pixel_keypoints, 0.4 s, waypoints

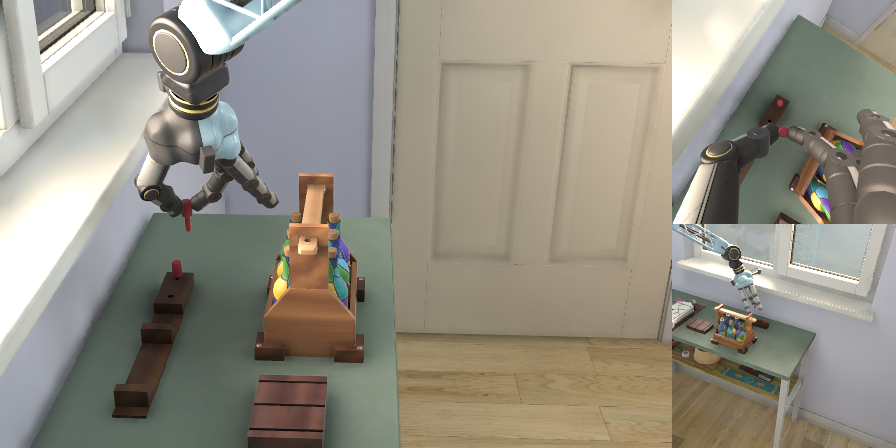R -200 -32 1233, -16 64 75, 90 -22 38, 8, tips 0 -18 175, 30 102 173, 0 13 177, -30 108 170. Base. Camera 670, 1 -91 -42

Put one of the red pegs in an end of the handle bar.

R401291503396390509411388503t500520491i500497502m500469484r500501500 B500500500
